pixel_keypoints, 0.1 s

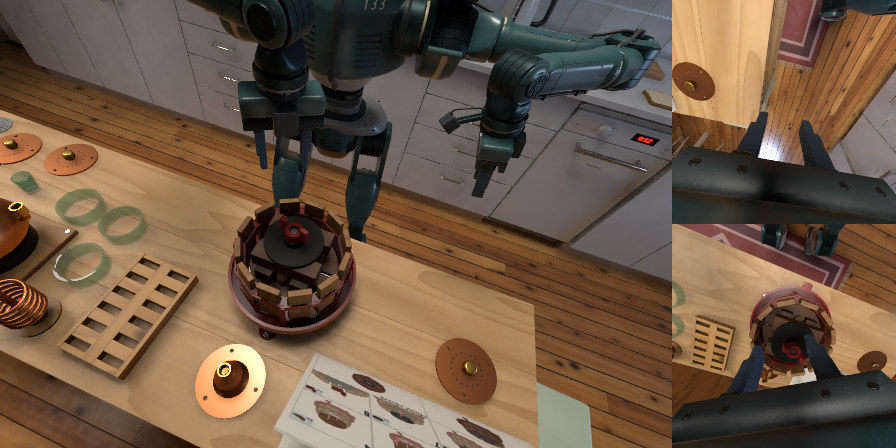R -84 -106 506, -11 60 80, 97 -12 22, 54. L 284 -82 618, 8 65 76, 34 -73 59, 42. Base. Camera 653, 11 -59 -80

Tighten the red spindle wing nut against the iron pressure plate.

done
